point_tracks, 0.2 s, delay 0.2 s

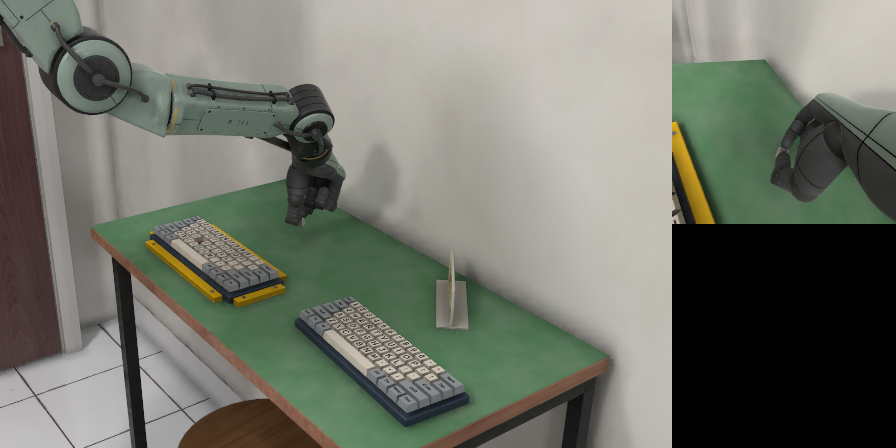R -62 -3 1532, -19 90 39, 37 -30 88, 2, tips 23 40 129, 25 69 131, 8 53 80, -13 50 71. Base. Camera 650, 1 -91 -41
0: (312.3, 157.2, 1.485)
1: (297.1, 223.2, 1.522)
2: (302.1, 219.5, 1.541)
3: (0.023, 0.040, 0.129)
4: (0.025, 0.069, 0.131)
5: (0.008, 0.053, 0.080)
6: (-0.013, 0.050, 0.071)
base: (0.000, 0.000, 0.000)

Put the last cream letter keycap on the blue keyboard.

0: (299.7, 154.4, 1.482)
1: (287.2, 222.2, 1.514)
2: (288.6, 218.4, 1.532)
3: (0.023, 0.044, 0.127)
4: (0.025, 0.066, 0.129)
5: (0.008, 0.053, 0.079)
6: (-0.013, 0.050, 0.070)
